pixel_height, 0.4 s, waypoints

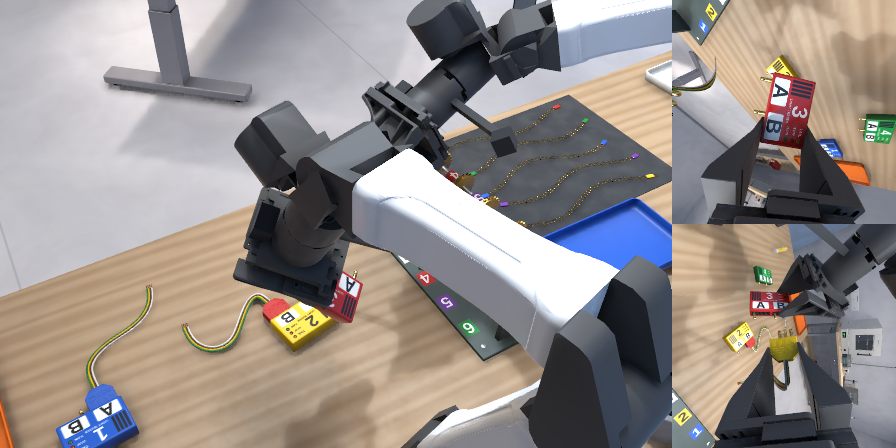R 53 537 616, -73 45 -52, -42 -89 -19, 34. L -24 593 521, -29 87 39, -24 33 -91, 50. Camera 757, 0 70 72, 100 1 0

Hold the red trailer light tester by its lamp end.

R385184221500500500490 L309229221517501531490
